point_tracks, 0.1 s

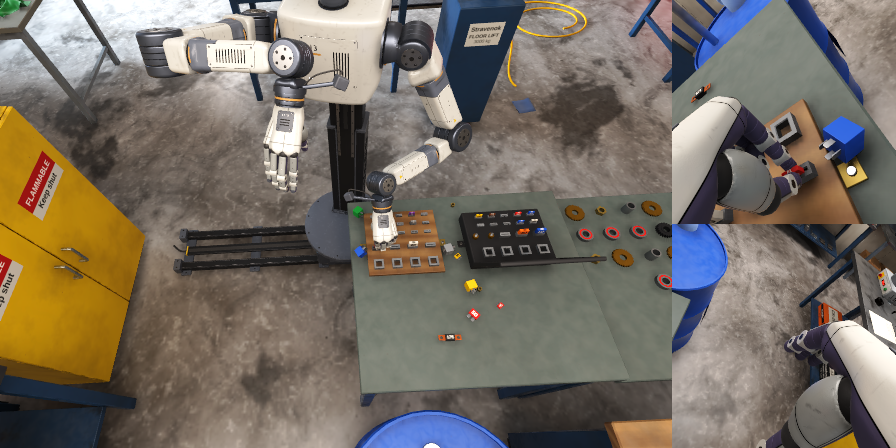R -86 -129 819, 4 50 86, -22 85 -48, 96, tips 15 -12 123, 21 106 124, 4 106 125, -13 107 122, -28 104 102. L 140 70 1224, 5 54 84, -8 -84 54, 0, tips 15 -38 124, 16 -53 126, 6 -44 71, -10 -40 63, -21 -39 57. Base. Camera 2019, -4 -50 -86
0: (288.6, 126.3, 0.716)
1: (303.3, 146.2, 0.847)
2: (289.4, 186.3, 0.791)
3: (0.015, -0.012, 0.123)
4: (0.021, 0.106, 0.124)
5: (0.004, 0.106, 0.125)
6: (-0.013, 0.107, 0.122)
7: (-0.028, 0.104, 0.102)
10: (378.7, 224.7, 1.123)
11: (376.3, 241.4, 1.229)
12: (377.2, 246.6, 1.218)
13: (0.015, -0.038, 0.124)
14: (0.016, -0.053, 0.126)
15: (0.006, -0.044, 0.071)
16: (-0.010, -0.040, 0.063)
17: (-0.021, -0.039, 0.057)
base: (0.000, 0.000, 0.000)

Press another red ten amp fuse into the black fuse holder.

0: (288.6, 126.2, 0.716)
1: (303.3, 146.1, 0.847)
2: (289.4, 186.2, 0.791)
10: (378.8, 224.0, 1.120)
11: (376.4, 240.9, 1.226)
12: (377.2, 246.1, 1.215)
13: (0.016, -0.050, 0.119)
14: (0.018, -0.040, 0.121)
15: (0.006, -0.044, 0.068)
16: (-0.010, -0.040, 0.060)
17: (-0.021, -0.040, 0.055)
